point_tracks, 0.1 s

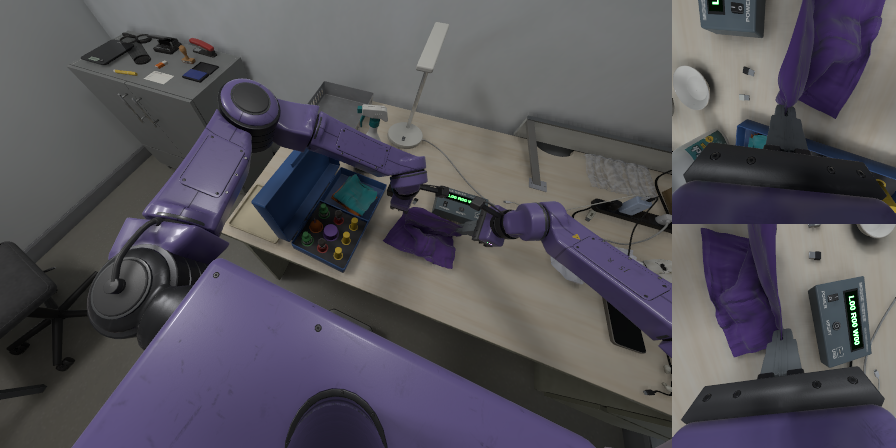R 377 16 665, -20 10 97, 41 -89 18, 2. L 209 -56 694, 24 28 93, -41 90 -17, 3. Base. Head 25 62. Camera 697, 0 -47 -88
0: (499.0, 224.6, 0.548)
1: (461.0, 231.8, 0.663)
2: (463.3, 225.1, 0.667)
10: (404.5, 188.4, 0.582)
11: (401.1, 208.2, 0.692)
12: (403.7, 201.7, 0.696)
base: (0.000, 0.000, 0.000)
head: (0.435, 1.082)

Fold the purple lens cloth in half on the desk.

0: (490.0, 244.6, 0.553)
1: (456.1, 241.8, 0.672)
2: (459.1, 234.7, 0.671)
10: (395.5, 207.7, 0.589)
11: (396.3, 217.8, 0.702)
12: (398.9, 211.6, 0.702)
